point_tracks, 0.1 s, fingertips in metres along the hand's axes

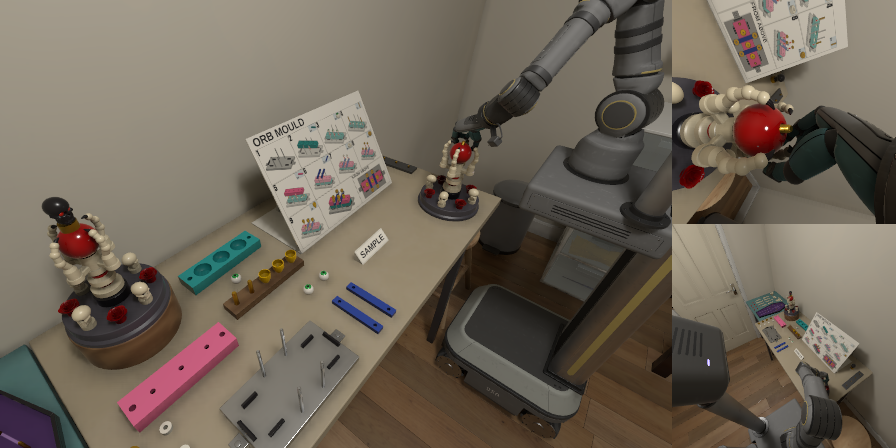R 357 -216 934, 29 47 83, -77 -40 49, 16, tips 13 19 105, 13 59 106, 5 35 61. Base. Camera 1400, 0 -77 -64
0: (466.0, 112.2, 0.834)
1: (470.8, 146.4, 0.925)
2: (458.3, 142.7, 0.943)
3 thumb: (0.013, 0.019, 0.105)
4 index: (0.013, 0.059, 0.106)
5 middle: (0.005, 0.035, 0.061)
base: (0.000, 0.000, 0.000)

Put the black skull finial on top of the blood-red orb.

0: (468.4, 106.0, 0.832)
1: (473.0, 141.0, 0.923)
2: (460.4, 137.3, 0.941)
3 thumb: (0.012, 0.019, 0.105)
5 middle: (0.005, 0.036, 0.062)
